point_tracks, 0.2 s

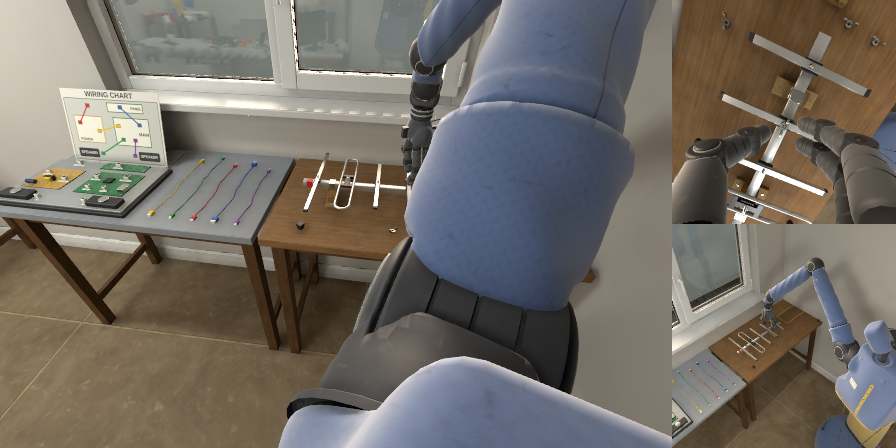R 237 -163 986, 1 74 67, 20 66 -73, 32, tips 0 -28 177, 15 27 178, -15 26 178. Base. Head -63 40. Camera 653, 0 -76 -64
0: (416.8, 135.2, 0.905)
1: (407.6, 166.4, 1.005)
2: (413.8, 175.3, 0.967)
3: (0.000, -0.028, 0.177)
4: (0.015, 0.027, 0.178)
5: (-0.015, 0.026, 0.178)
base: (0.000, 0.000, 0.000)
head: (-1.099, 0.694)

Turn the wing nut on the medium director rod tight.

0: (416.9, 135.5, 0.909)
1: (408.1, 167.3, 1.007)
2: (413.1, 175.9, 0.968)
4: (0.015, 0.026, 0.178)
5: (-0.015, 0.027, 0.178)
